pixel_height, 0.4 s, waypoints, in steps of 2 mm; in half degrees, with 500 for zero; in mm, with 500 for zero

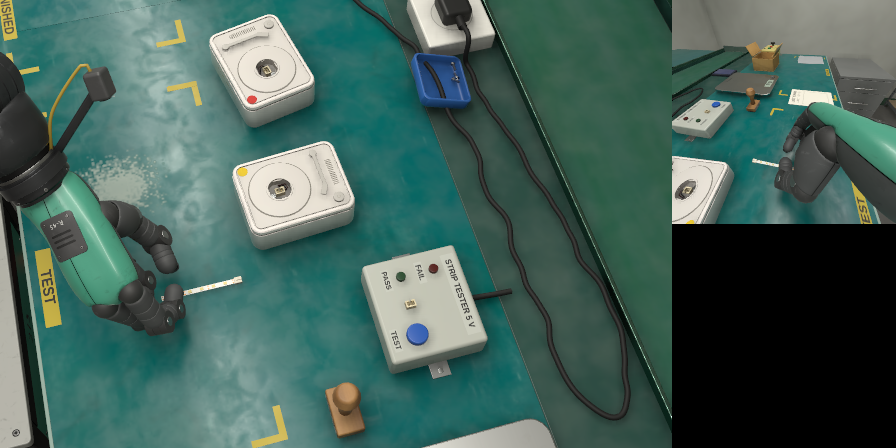R -140 861 380, 48 86 15, 20 6 -98, 2, tips 24 42 133, 27 75 135, 9 54 93. Camera 1656, 2 89 46, 100 -3 0

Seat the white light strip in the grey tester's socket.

R178287390t500500500i500500500m500500500
